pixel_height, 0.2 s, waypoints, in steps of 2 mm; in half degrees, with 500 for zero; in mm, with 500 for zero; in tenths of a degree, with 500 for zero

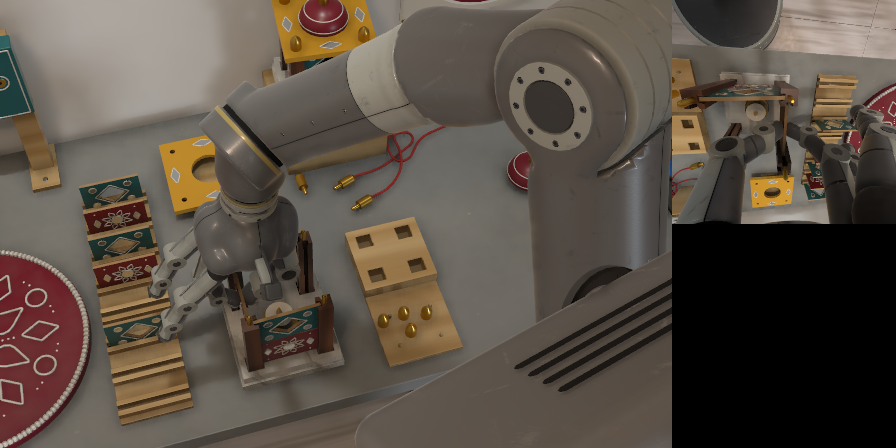R -105 984 588, -11 99 -4, -95 -12 -28, 0, tips 0 -11 175, 30 95 176, 0 9 177, -30 95 176. Base. Camera 1931, 1 82 57, 100 -1 0

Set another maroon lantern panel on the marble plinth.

R242303460500500500501t500519490i500500500m500469483r500500500 B500500500
